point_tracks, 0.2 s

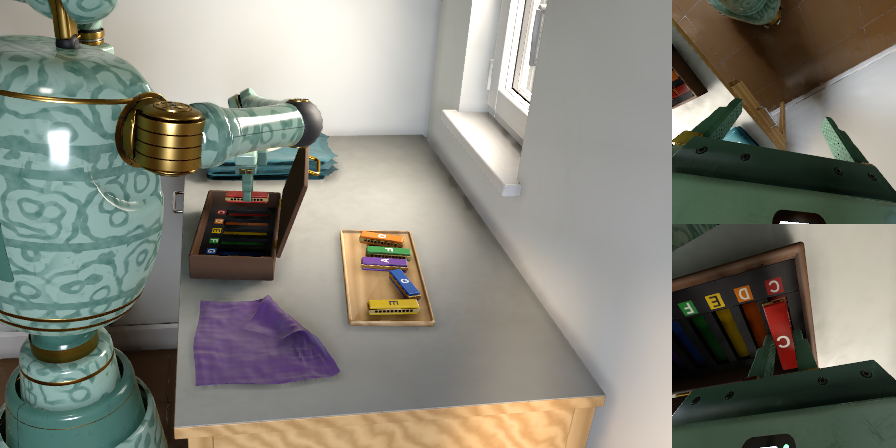R -207 -73 1787, -5 88 46, -2 -47 88, 26. L -561 -302 1773, -5 88 47, -82 -30 49, 110. Base. Camera 1617, 4 -88 -47
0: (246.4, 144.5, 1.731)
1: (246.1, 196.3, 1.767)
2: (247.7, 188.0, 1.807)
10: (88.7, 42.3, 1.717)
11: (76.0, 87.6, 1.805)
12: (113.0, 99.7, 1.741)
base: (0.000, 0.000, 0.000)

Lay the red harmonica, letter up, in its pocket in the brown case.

0: (247.0, 151.3, 1.739)
1: (247.1, 200.3, 1.786)
2: (247.8, 196.5, 1.804)
10: (88.7, 42.3, 1.717)
11: (76.0, 87.5, 1.805)
12: (113.0, 99.6, 1.741)
